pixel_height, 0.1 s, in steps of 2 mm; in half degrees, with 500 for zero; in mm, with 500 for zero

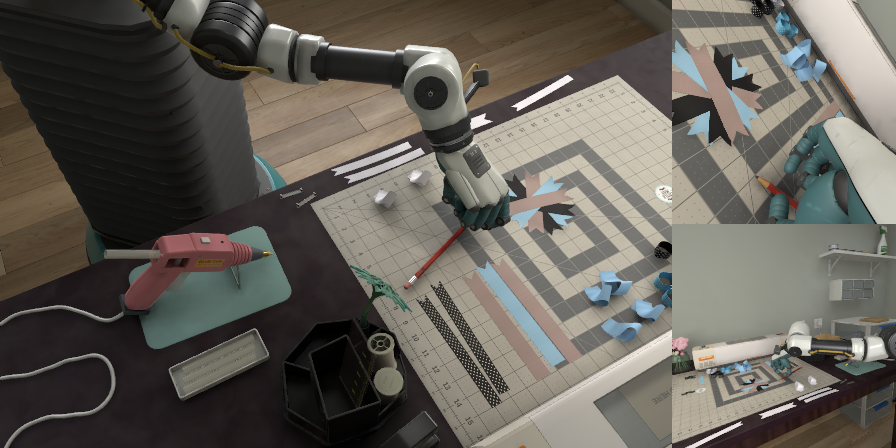R 199 752 535, -8 99 -9, 74 0 -67, 12, tips 17 28 106, 17 65 108, 6 44 74, -10 40 66, -21 39 60. Camera 1532, 0 82 57, 100 0 0

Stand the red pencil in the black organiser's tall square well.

R466220387500499500501t500500500i500500499m500500500r500500500l500500500
